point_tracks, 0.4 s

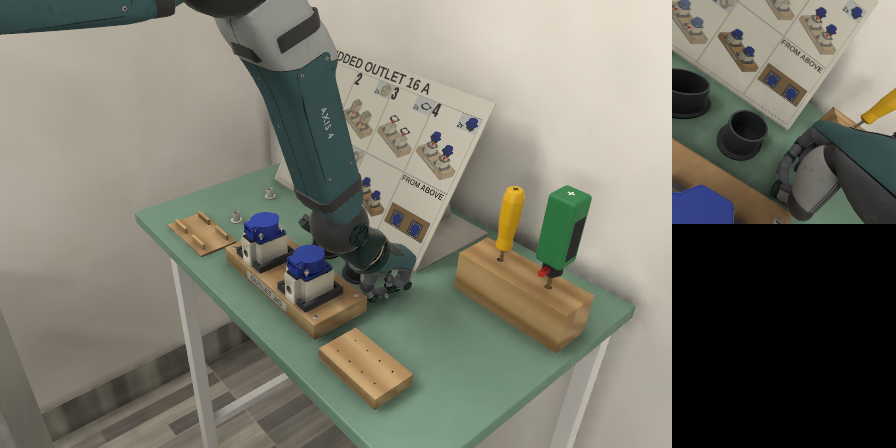R 77 117 949, -6 78 63, 83 -31 46, 0, tips 18 39 106, 19 52 108, 6 44 69. Base. Camera 608, 1 -84 -54
0: (392.7, 239.3, 0.874)
1: (378.3, 298.7, 0.944)
2: (388.3, 294.2, 0.953)
3: (0.018, 0.039, 0.106)
4: (0.019, 0.052, 0.108)
5: (0.006, 0.044, 0.069)
base: (0.000, 0.000, 0.000)

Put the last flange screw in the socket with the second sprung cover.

0: (393.1, 233.3, 0.867)
1: (378.7, 293.3, 0.938)
2: (388.7, 288.7, 0.947)
3: (0.018, 0.040, 0.105)
4: (0.020, 0.050, 0.107)
